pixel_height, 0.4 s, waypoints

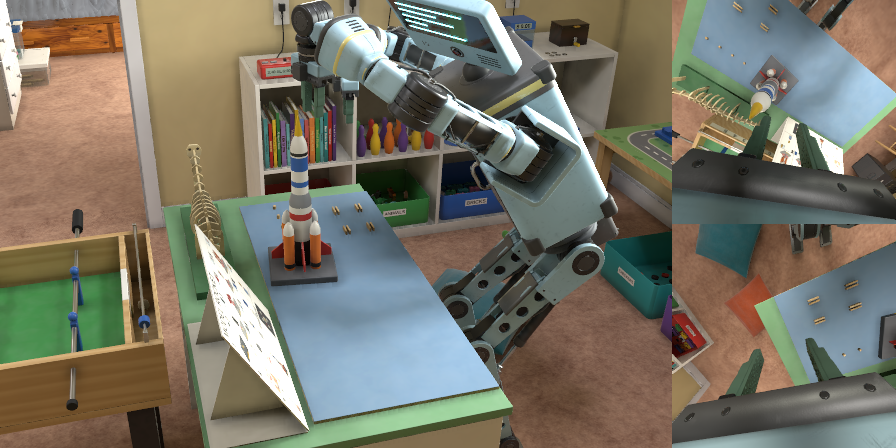R 34 825 2155, 0 100 0, 10 0 -100, 59. L -54 636 1699, -1 100 0, 58 1 -81, 37. Base. Camera 1096, 0 48 88, 100 0 0

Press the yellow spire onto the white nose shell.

R347114270500500500500 L358153390500500499500 B500500500
